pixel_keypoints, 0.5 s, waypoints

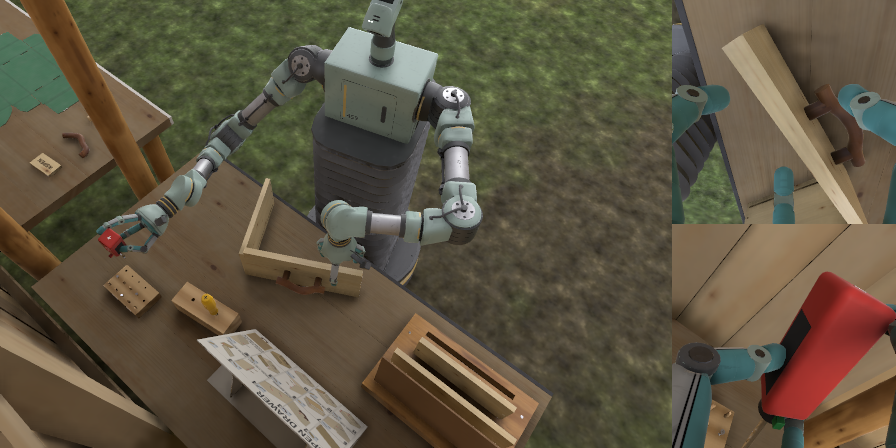R -581 65 1285, -64 67 -37, -74 -67 6, 81, tips 0 -6 138, 59 44 147, -50 42 150. L 6 114 1331, -2 52 85, -21 83 -51, 89, tips 0 53 147, 45 -26 146, -45 -26 147. Base. Camera 2141, 2 -52 -86

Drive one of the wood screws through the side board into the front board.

R327480502313545532287520490t500530469i477473504m526469500 L502528500497583501505536498t500500500i500500500m500500500 B500500500
